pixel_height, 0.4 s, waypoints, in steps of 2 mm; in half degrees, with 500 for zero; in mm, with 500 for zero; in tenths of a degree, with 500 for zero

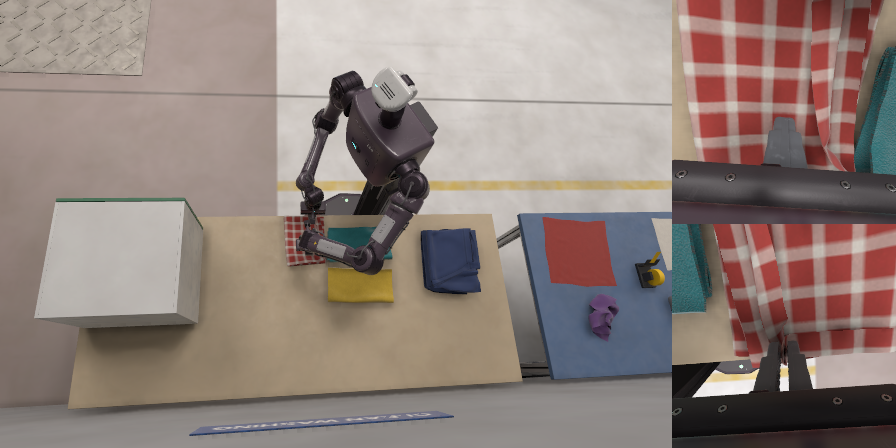R 78 1822 672, 0 100 -8, -100 0 -5, 8. L 63 1832 522, -1 99 12, 100 0 5, 0. Base. Camera 2686, 10 94 33, 99 -10 0

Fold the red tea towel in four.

R311216432500500500492 L307247427500500500501 B500500500
